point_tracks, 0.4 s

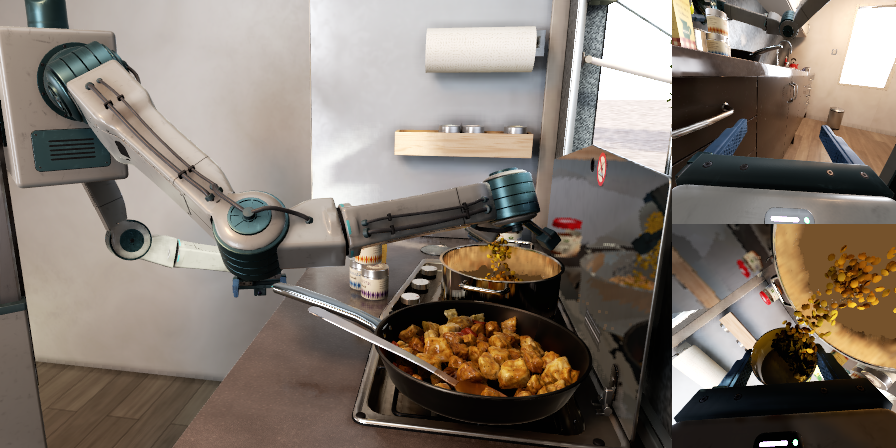R 271 -17 992, 13 9 99, -55 83 -1, 81. L -188 165 1378, 14 25 -96, -99 3 -13, 104. Camera 1336, 0 -97 -26
0: (498.4, 204.9, 0.873)
1: (503.1, 189.4, 0.992)
2: (471.7, 236.9, 0.992)
10: (258.6, 273.3, 1.493)
11: (233.3, 291.0, 1.370)
12: (284.1, 288.6, 1.386)

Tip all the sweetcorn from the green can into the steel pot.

0: (507.5, 224.9, 0.863)
1: (514.2, 196.0, 0.973)
2: (474.1, 231.2, 0.990)
10: (258.6, 273.3, 1.493)
11: (233.3, 291.0, 1.369)
12: (284.1, 288.5, 1.386)
